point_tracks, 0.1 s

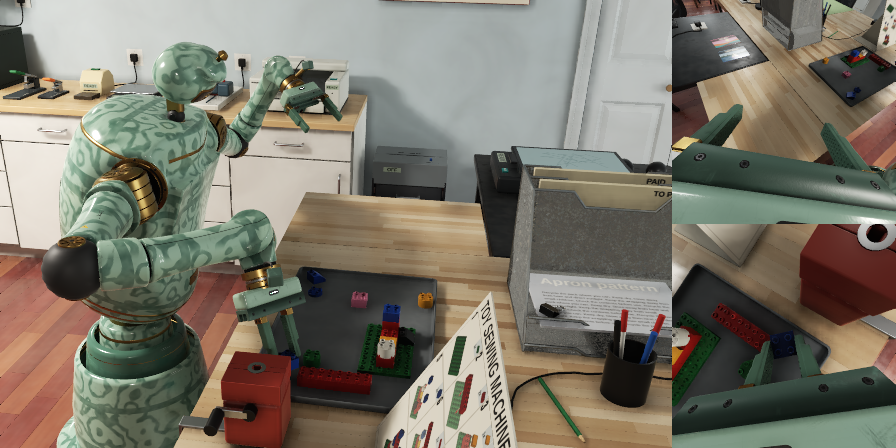R -88 221 1140, 27 96 -2, -81 22 -55, 30. L -38 -279 1821, 59 75 -30, -73 35 -58, 110. Base. Camera 720, 2 -92 -39
0: (264.4, 284.9, 1.143)
1: (295.8, 348.0, 1.154)
2: (270.7, 357.5, 1.126)
10: (295.5, 90.4, 1.856)
11: (302.7, 127.0, 1.783)
12: (338.3, 114.6, 1.859)
base: (0.000, 0.000, 0.000)

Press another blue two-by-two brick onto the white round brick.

0: (282.1, 272.2, 1.140)
1: (309.7, 336.1, 1.149)
2: (301.1, 340.5, 1.136)
10: (295.5, 90.4, 1.857)
11: (302.8, 127.1, 1.783)
12: (338.4, 114.7, 1.859)
